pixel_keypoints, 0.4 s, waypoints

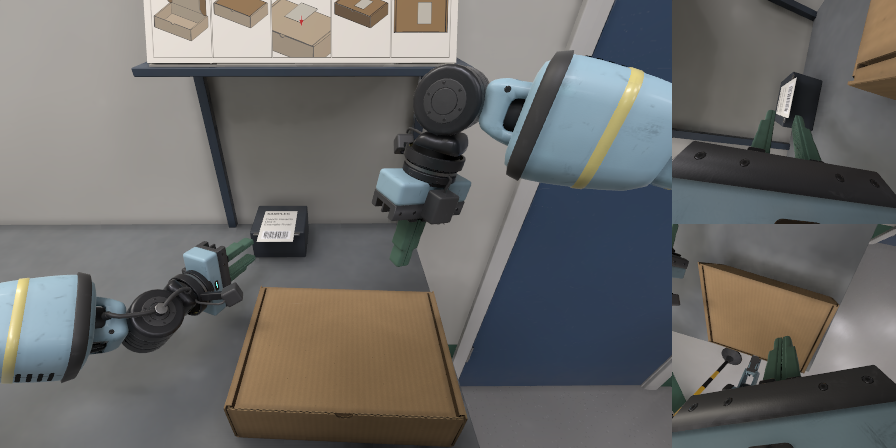R 90 44 457, -18 86 49, 88 -8 46, 0. L -171 53 629, 41 -40 82, -1 90 44, 25. Base. Head 0 36. Camera 510, 0 -81 -59

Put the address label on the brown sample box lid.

R590426500557547498570544502 L391575600431537578429513581 B500500500
